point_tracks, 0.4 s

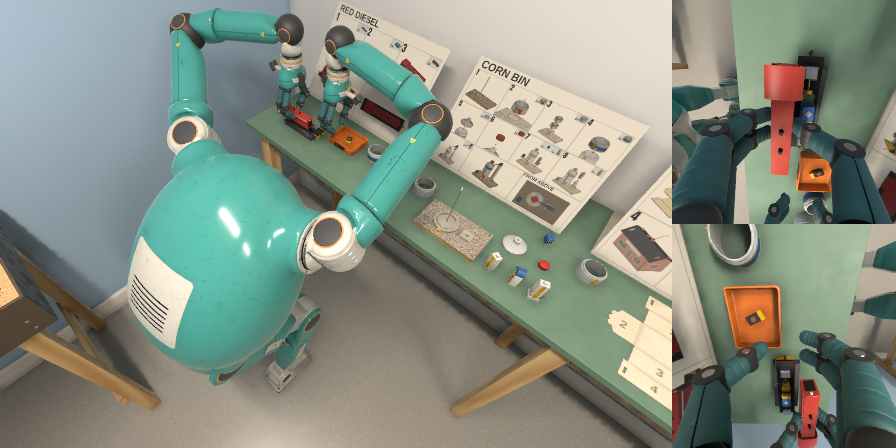R 0 -291 1022, -4 60 80, -65 60 -47, 34, tips 0 -27 146, 12 25 147, -12 25 147. L -125 -343 1065, -4 60 80, 67 -58 47, 16, tips 0 15 144, 12 -18 146, -12 -18 146. Base. Camera 1588, 4 -60 -80
0: (336.8, 85.4, 0.926)
1: (341.0, 118.7, 1.035)
2: (328.9, 127.3, 1.009)
3: (0.000, -0.027, 0.146)
4: (0.012, 0.025, 0.147)
5: (-0.012, 0.025, 0.147)
10: (291.3, 72.3, 0.969)
11: (297.9, 107.4, 1.073)
12: (289.4, 112.3, 1.056)
13: (0.000, 0.015, 0.144)
14: (0.012, -0.018, 0.146)
15: (-0.012, -0.018, 0.146)
base: (0.000, 0.000, 0.000)

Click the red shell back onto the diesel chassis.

0: (336.9, 85.4, 0.926)
1: (341.0, 118.7, 1.035)
2: (328.9, 127.3, 1.009)
3: (0.000, -0.026, 0.146)
5: (-0.012, 0.024, 0.146)
10: (300.0, 69.0, 0.987)
11: (302.7, 105.3, 1.086)
12: (297.9, 108.0, 1.075)
13: (0.000, -0.011, 0.130)
14: (0.012, 0.005, 0.137)
15: (-0.012, 0.005, 0.136)
